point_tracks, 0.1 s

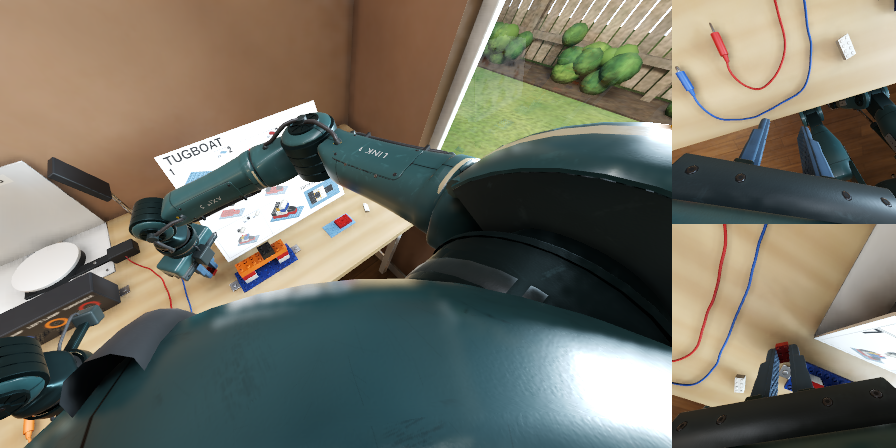R -314 112 555, -2 57 82, 24 -79 56, 15. L -336 279 390, 2 60 80, 99 -9 5, 38. Base. Head -37 54. Camera 1348, 0 -59 -80
0: (182.0, 244.3, 0.457)
1: (204.2, 274.8, 0.546)
2: (212.1, 262.0, 0.565)
10: (76.8, 381.4, 0.293)
11: (158.8, 381.1, 0.391)
12: (124.4, 385.4, 0.388)
base: (0.000, 0.000, 0.000)
head: (-0.653, 0.934)

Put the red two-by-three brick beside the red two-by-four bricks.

0: (200.0, 230.8, 0.468)
1: (220.5, 258.5, 0.563)
2: (226.5, 252.3, 0.573)
10: (76.8, 381.2, 0.293)
11: (158.8, 381.0, 0.391)
12: (124.4, 385.3, 0.388)
base: (0.000, 0.000, 0.001)
